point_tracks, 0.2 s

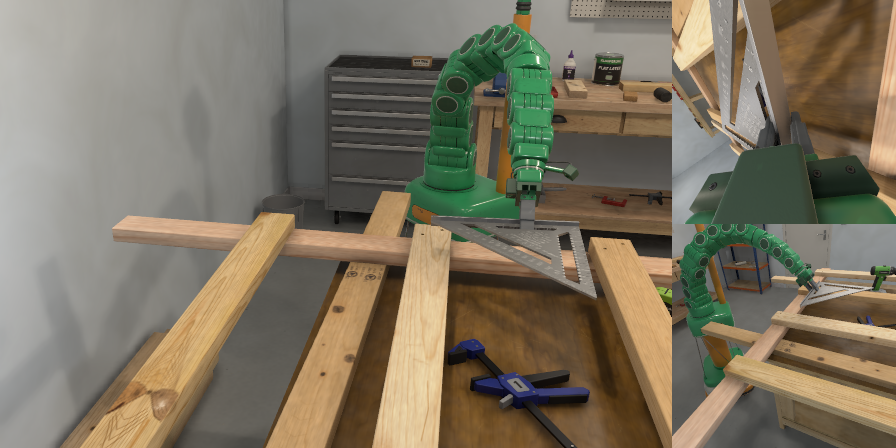R 400 16 1398, -13 94 -31, 20 33 92, 21. Camera 1608, 0 -92 -39
0: (527.4, 177.9, 1.435)
1: (526.0, 227.4, 1.379)
2: (524.7, 233.6, 1.418)

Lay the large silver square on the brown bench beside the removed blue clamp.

0: (546.9, 180.9, 1.440)
1: (549.1, 230.8, 1.385)
2: (548.4, 236.0, 1.417)
